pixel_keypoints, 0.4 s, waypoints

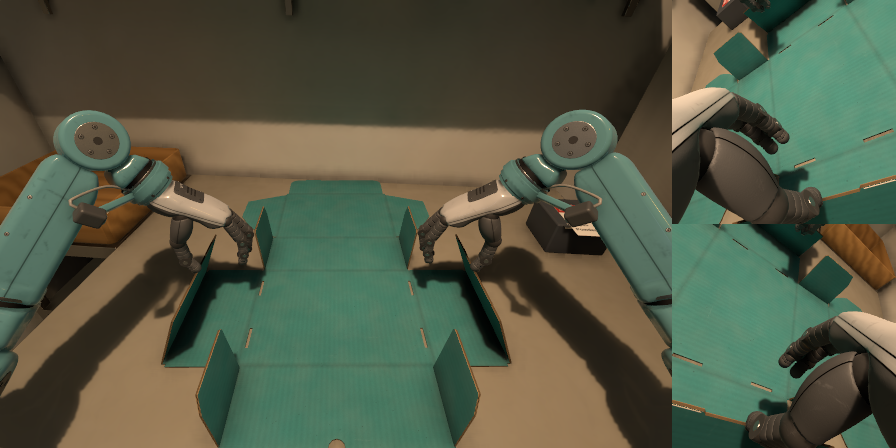R 195 56 506, 5 83 56, -94 -15 30, 55, tips 21 21 123, 21 91 125, 4 91 125. L -195 58 504, -5 83 56, -94 15 -31, 55, tips 21 -21 123, 21 -91 125, 4 -91 125. Base. Head 0 36. Camera 450, 0 -81 -58

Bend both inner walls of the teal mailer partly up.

R600473535619574524567560531t498490501i500500501m500500500 L397476535377576524431562532t497512502i500500501m500500500 B500500500 E500501
